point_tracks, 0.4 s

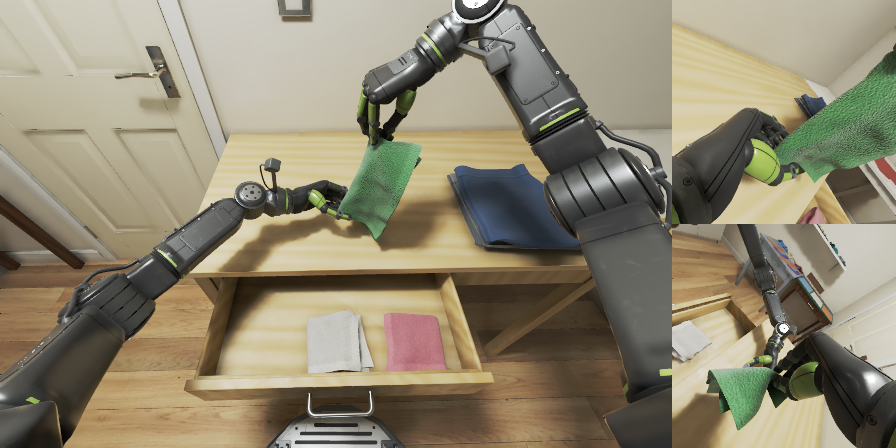R 74 -160 501, -13 59 80, -96 12 -25, 2, tips 15 35 125, 22 53 126, 1 51 127, -13 47 122, -28 49 109. L 31 -37 646, 89 45 -1, -34 64 -70, 36, tips 15 -19 125, 21 -74 126, 4 -68 125, -12 -70 122, -28 -90 109. Base. Head 0 49. Camera 1347, 0 -66 -75
0: (396.7, 65.4, 0.405)
1: (381.6, 134.3, 0.504)
2: (370.4, 134.8, 0.498)
3: (0.015, 0.035, 0.125)
4: (0.022, 0.053, 0.126)
5: (0.001, 0.051, 0.127)
6: (-0.013, 0.047, 0.122)
7: (-0.028, 0.049, 0.109)
10: (302.7, 184.1, 0.648)
11: (344.7, 214.8, 0.626)
12: (352.0, 200.3, 0.666)
13: (0.015, -0.019, 0.125)
14: (0.021, -0.074, 0.126)
15: (0.004, -0.068, 0.125)
16: (-0.012, -0.070, 0.122)
17: (-0.028, -0.090, 0.109)
base: (0.000, 0.000, 0.000)
head: (0.001, 0.852)

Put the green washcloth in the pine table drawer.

0: (396.6, 65.3, 0.405)
1: (381.0, 134.3, 0.503)
2: (370.8, 134.7, 0.498)
3: (0.019, 0.074, 0.106)
4: (0.019, 0.030, 0.115)
5: (0.005, 0.038, 0.120)
10: (302.7, 184.1, 0.648)
11: (345.7, 212.8, 0.631)
12: (351.1, 202.1, 0.661)
13: (0.015, -0.026, 0.125)
14: (0.021, -0.064, 0.126)
15: (0.004, -0.060, 0.125)
16: (-0.012, -0.062, 0.122)
head: (0.000, 0.852)
